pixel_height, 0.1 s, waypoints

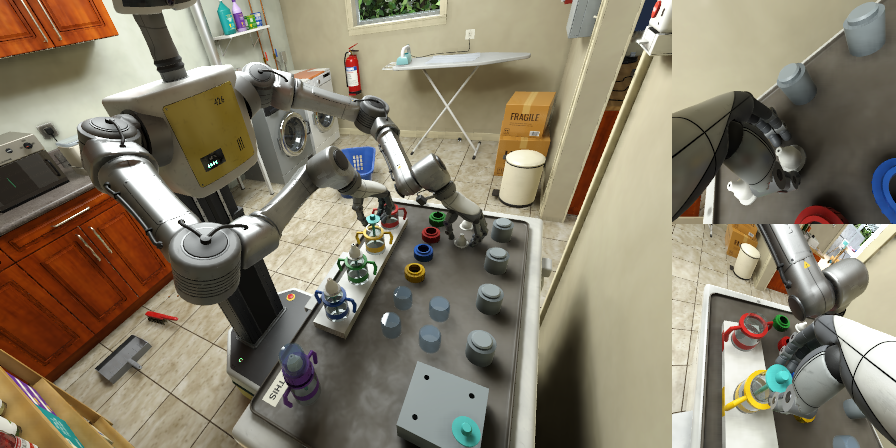R 24 512 691, -1 100 -1, 90 1 44, 35, tips 14 24 134, 25 76 135, 6 75 135, -11 69 132. L 279 632 693, 0 100 0, -86 -1 51, 43, tips 14 -21 134, 25 -80 135, 6 -80 135, -11 -81 132. Base. Camera 658, -10 60 80, 99 16 0

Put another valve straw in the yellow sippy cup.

R372224120500500500502t500499500i500501500m500501500r500500500 L461238023499500499475t502488500i500511500m500513500r500512500 B500499500
